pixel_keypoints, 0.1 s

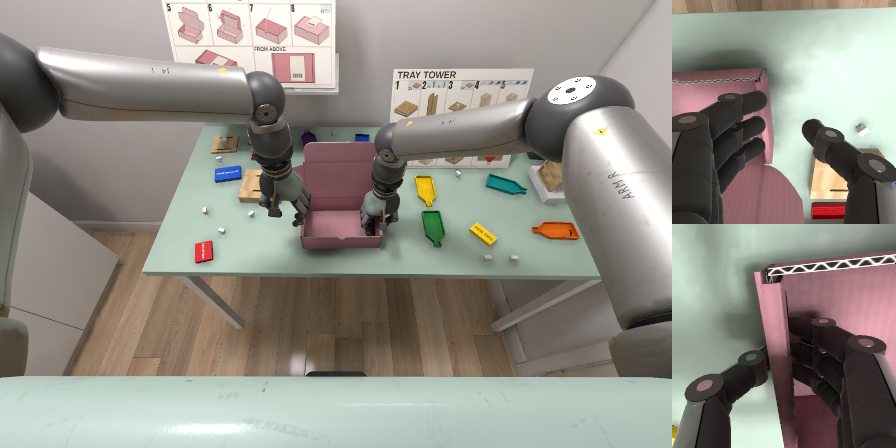R 120 2 821, 0 56 83, -100 0 0, 7, tips 0 -12 143, 23 12 146, 0 13 146, -23 12 146. L -119 -27 696, 0 56 83, -99 -10 6, 30, tips 0 25 145, 23 -23 147, 0 -24 146, -23 -23 147. Base. Head 0 56. Camera 1503, 0 -56 -83

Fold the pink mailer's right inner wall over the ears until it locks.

R545460501543499501537499501t500504499i500498500m500498499r500497499 L443433501443481500460484501t500500500i500499500m500500500r500499500 B539499499
